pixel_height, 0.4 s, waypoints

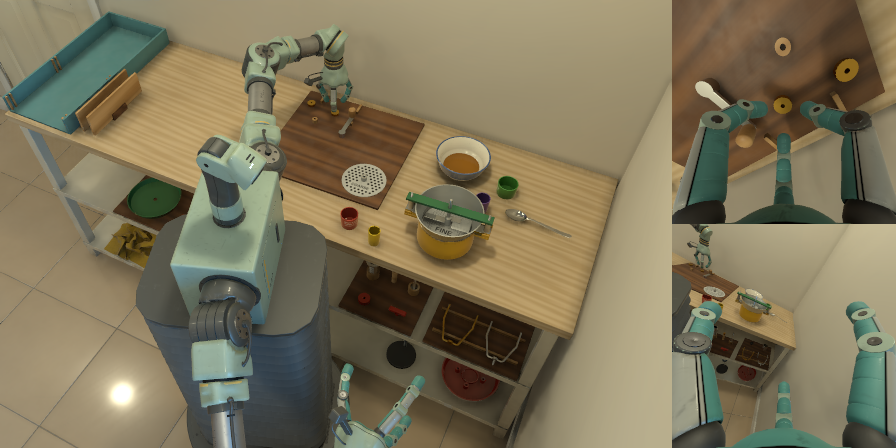R 74 1024 442, 47 10 87, 88 3 -48, 142, tips 0 -82 147, 71 41 147, -71 41 147. L -28 1356 1592, 0 100 0, -84 0 54, 44, tips 0 30 147, 26 -15 147, -26 -15 146. Base. Camera 1421, -1 78 62, 100 2 0

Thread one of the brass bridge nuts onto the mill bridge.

R389392397500500500500 L334110026500500500501t500500500i500500500m500500500 B500500500
